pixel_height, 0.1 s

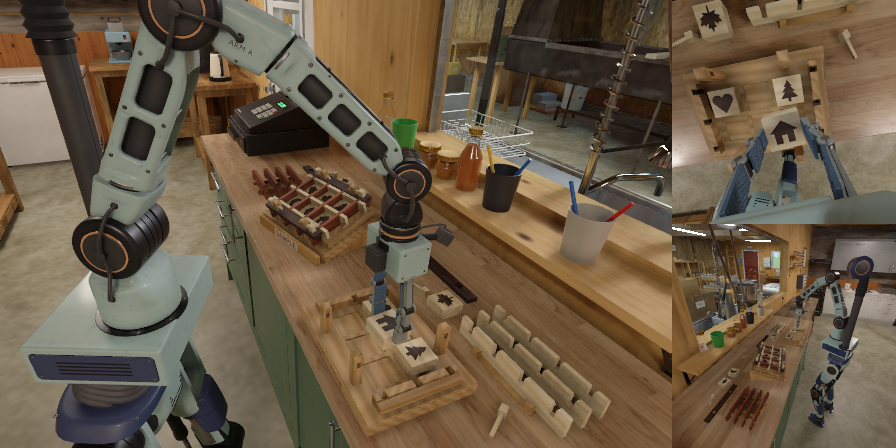R 105 512 566, 0 100 1, 47 1 -88, 57. Base. Camera 650, 1 49 87, 100 -2 0

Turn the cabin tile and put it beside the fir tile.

R385338112499509500491
